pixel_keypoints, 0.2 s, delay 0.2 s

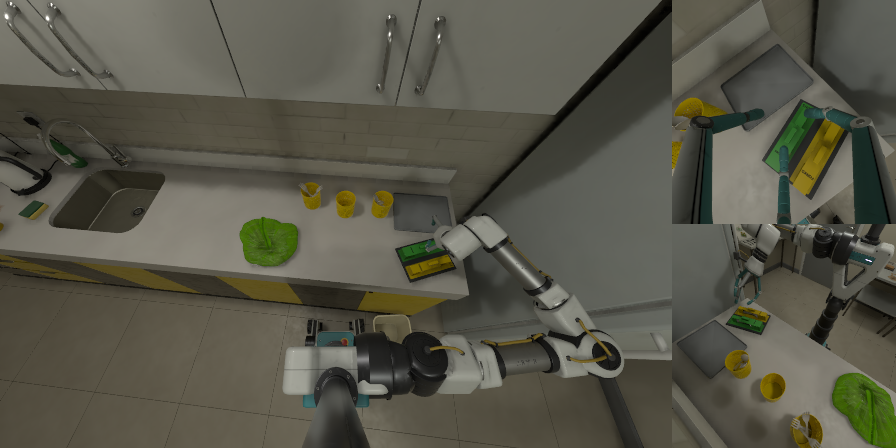R 409 40 904, 23 -5 97, 33 94 -4, 70, tips 0 -41 200, 36 21 200, -36 21 199. Base. Camera 1004, -1 -49 -87

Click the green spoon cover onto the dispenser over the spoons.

R606517498597499497603526498t500500500i500501500m500500500 B500500500
